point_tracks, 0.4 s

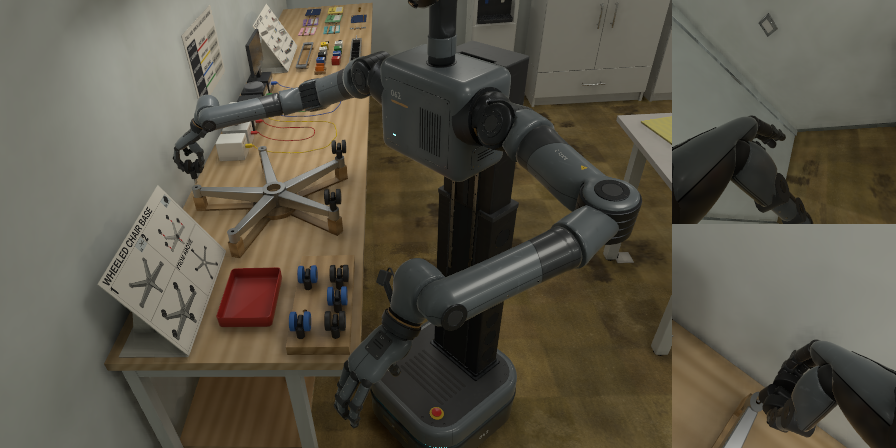R -493 -201 1810, 11 79 60, -99 6 12, 45, tips 16 16 124, 26 77 125, 6 78 125, -14 43 56. L 59 287 923, 9 80 60, 80 -41 43, 96, tips 17 13 122, 29 -106 123, 6 -107 125, -18 -107 121. Base. Camera 1032, -9 -79 -60
0: (181.2, 133.2, 1.739)
1: (200.3, 163.9, 1.807)
2: (182.2, 165.2, 1.814)
3: (0.016, 0.016, 0.124)
4: (0.026, 0.077, 0.125)
5: (0.006, 0.078, 0.125)
6: (-0.014, 0.043, 0.056)
10: (364.7, 342.1, 0.851)
11: (393.7, 369.7, 0.947)
12: (342.2, 406.0, 0.898)
13: (0.017, 0.013, 0.122)
14: (0.029, -0.106, 0.123)
15: (0.006, -0.107, 0.125)
16: (-0.018, -0.107, 0.121)
base: (0.000, 0.000, 0.000)

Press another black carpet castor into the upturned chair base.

0: (180.4, 134.1, 1.750)
1: (197.3, 164.7, 1.819)
2: (183.5, 165.6, 1.825)
3: (0.020, 0.052, 0.113)
4: (0.025, 0.058, 0.121)
5: (0.006, 0.059, 0.119)
6: (-0.013, 0.043, 0.056)
10: (364.9, 342.2, 0.850)
11: (393.9, 369.8, 0.947)
12: (342.4, 406.1, 0.897)
